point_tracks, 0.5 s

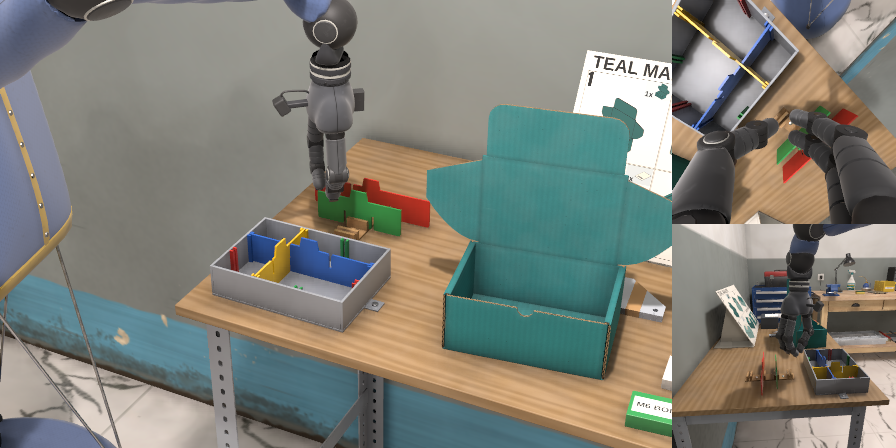R -8 -64 1720, 0 83 55, -18 -54 82, 13, tips 0 -19 176, 15 16 178, -15 17 178. Camera 924, -2 -86 -50
0: (329.6, 111.6, 1.654)
1: (331.8, 186.6, 1.707)
2: (328.1, 175.7, 1.734)
3: (0.000, -0.019, 0.176)
4: (0.015, 0.016, 0.178)
5: (-0.015, 0.017, 0.178)

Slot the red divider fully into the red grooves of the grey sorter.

0: (362.4, 92.9, 1.717)
1: (360.5, 165.1, 1.772)
2: (369.0, 155.2, 1.796)
3: (0.000, -0.018, 0.176)
